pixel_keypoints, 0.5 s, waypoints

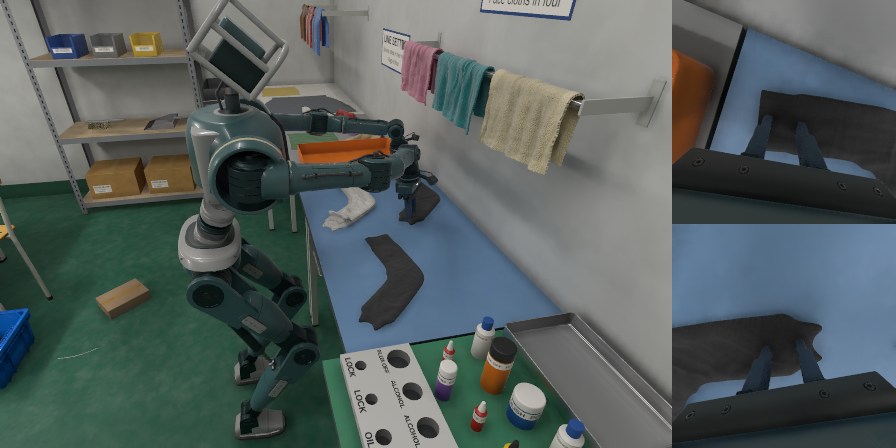R 257 -39 1327, 13 88 46, -45 46 -76, 33. L 284 -198 1580, 28 77 57, 33 48 -81, 33. Base. Camera 1472, 0 -86 -52

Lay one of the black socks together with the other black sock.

R572435502576479502571489502 L563390502 B500500500
